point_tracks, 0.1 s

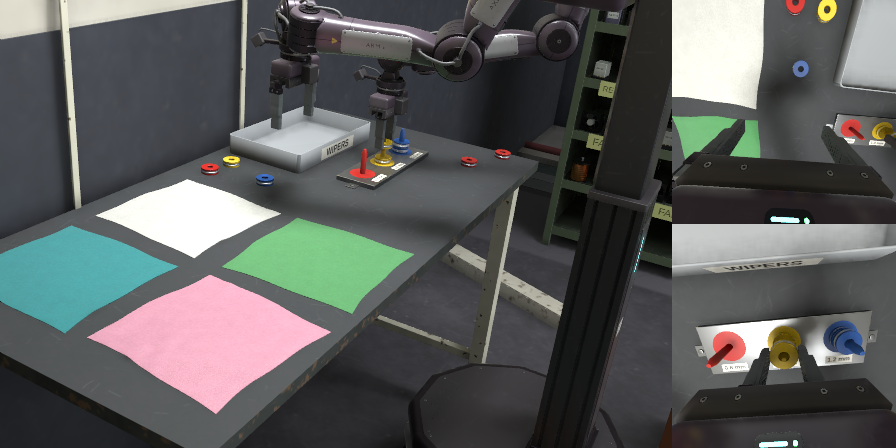R 116 -200 1867, -8 90 43, 51 -33 79, 39. L -89 -222 1598, -7 90 43, 51 -33 80, 110. Base. Camera 671, 8 -90 -43
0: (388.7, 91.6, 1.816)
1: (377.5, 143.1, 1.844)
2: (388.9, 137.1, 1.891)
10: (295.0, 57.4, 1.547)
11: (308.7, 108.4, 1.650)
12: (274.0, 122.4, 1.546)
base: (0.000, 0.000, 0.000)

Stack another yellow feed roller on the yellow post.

0: (388.4, 93.7, 1.818)
1: (378.0, 144.7, 1.849)
2: (387.7, 139.6, 1.889)
10: (295.1, 57.3, 1.547)
11: (308.7, 108.4, 1.650)
12: (274.0, 122.4, 1.546)
